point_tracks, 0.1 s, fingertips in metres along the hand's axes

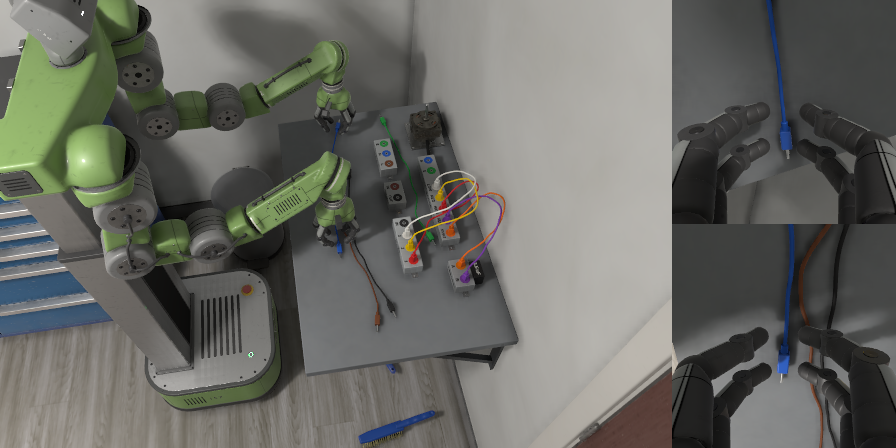R 3 29 1448, 6 57 82, 97 -22 8, 24, tips 18 -20 147, 18 20 147, -18 21 147, -18 -20 147. L 0 -292 1662, 5 56 83, -95 -21 21, 25, tips 19 20 147, 18 -20 147, -18 -21 146, -18 20 147. Base. Camera 1246, -6 -56 -82
0: (333.5, 206.8, 1.349)
1: (328.0, 236.2, 1.446)
2: (344.7, 232.4, 1.450)
3 thumb: (0.018, -0.020, 0.147)
4 index: (0.018, 0.020, 0.147)
5 middle: (-0.018, 0.021, 0.147)
6 ring: (-0.018, -0.020, 0.147)
10: (332.5, 93.8, 1.563)
11: (327.7, 123.0, 1.667)
12: (342.0, 125.7, 1.658)
13 thumb: (0.019, 0.020, 0.147)
14 index: (0.018, -0.020, 0.147)
15 middle: (-0.018, -0.021, 0.146)
16 ring: (-0.018, 0.020, 0.147)
base: (0.000, 0.000, 0.000)

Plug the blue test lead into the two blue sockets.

0: (333.8, 210.7, 1.363)
1: (329.0, 239.5, 1.460)
2: (344.1, 235.8, 1.464)
3 thumb: (0.018, -0.017, 0.147)
4 index: (0.018, 0.017, 0.147)
5 middle: (-0.018, 0.018, 0.147)
6 ring: (-0.018, -0.017, 0.147)
10: (332.9, 98.4, 1.580)
11: (328.5, 127.4, 1.683)
12: (341.7, 129.2, 1.676)
13 thumb: (0.019, 0.017, 0.147)
14 index: (0.018, -0.017, 0.147)
15 middle: (-0.018, -0.018, 0.147)
16 ring: (-0.018, 0.017, 0.147)
